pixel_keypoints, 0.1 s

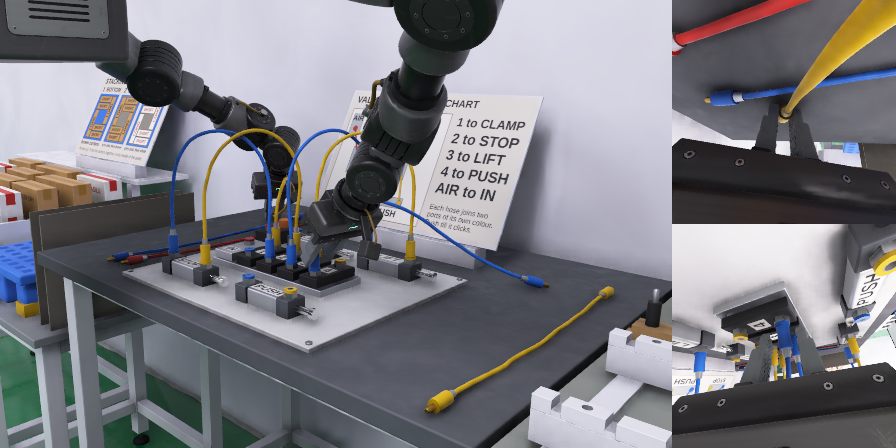R -28 49 1009, -40 60 69, -80 14 -59, 30. L -154 -24 1540, -17 70 69, -95 7 -29, 15. Camera 345, 1 -97 -23

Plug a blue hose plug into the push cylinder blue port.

R523461487505531487480539486 L440418492433478492441476489
